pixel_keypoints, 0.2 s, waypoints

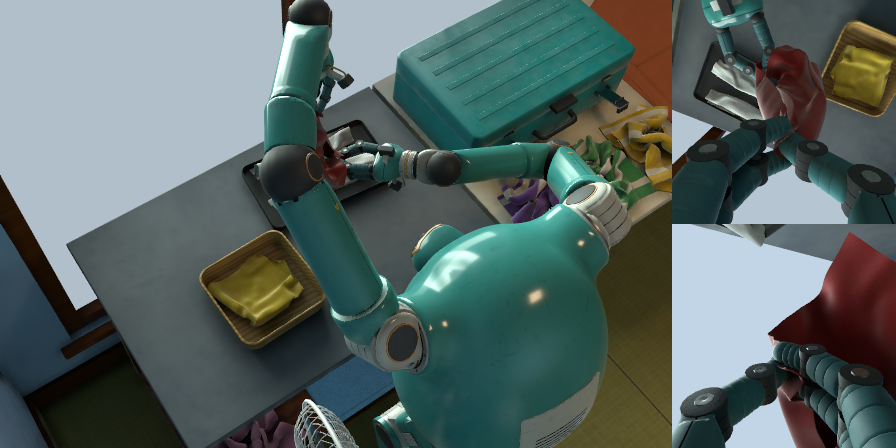R 7 -144 1789, -91 -13 38, -33 80 -51, 0, tips 0 -2 145, 12 1 146, -12 4 148. L -41 -228 1577, 1 48 88, -59 71 -38, 0, tips 0 5 144, 12 -4 148, -12 0 145. Base. Camera 2466, 2 -52 -85

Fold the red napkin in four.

R562398497511390498509400497t500526483i500483491m500477487 L475260498474327498482317498t500476485i500524486m500517491 B500500500
